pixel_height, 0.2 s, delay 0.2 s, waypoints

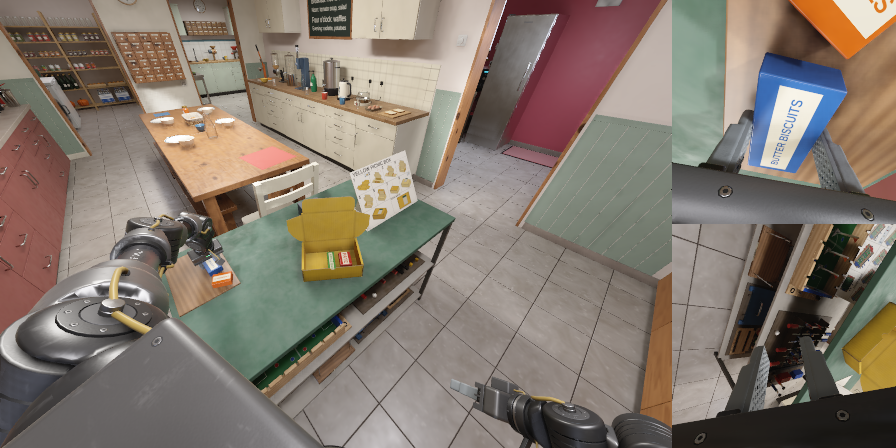R 299 646 171, -38 76 52, -86 -50 11, 31. L -526 738 640, -27 93 27, -72 -1 -69, 53. Base. Head 32 40. Camera 767, 0 64 77, 100 0 0

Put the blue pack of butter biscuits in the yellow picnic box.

R461387121501500500500 L209254075500500499493 B500500500 E499500
